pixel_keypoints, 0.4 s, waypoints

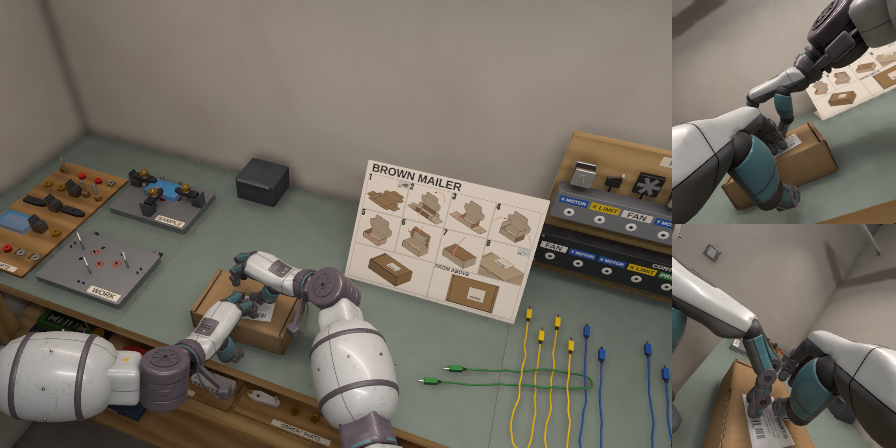R -197 141 1186, -48 38 79, -65 -76 -3, 30, tips 21 33 153, 30 83 154, 6 83 155. L -198 232 1138, 22 33 92, -21 93 -29, 66, tips 21 -15 153, 30 -101 155, 6 -102 154. Base. Camera 1009, 3 -74 -68

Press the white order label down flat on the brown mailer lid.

R433565504421604504405575504t500498500i500500500m500500500 L383641507402685506412627506t500499500i500499500m500501501 B500500500
